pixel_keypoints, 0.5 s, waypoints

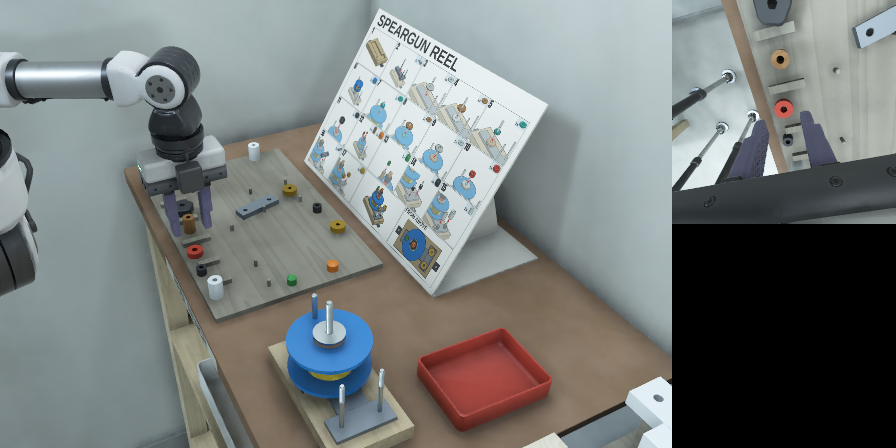R -211 -2 993, 0 82 58, 89 -26 37, 35. Base. Camera 1503, 0 -81 -58

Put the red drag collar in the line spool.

R348430525341540524376525524
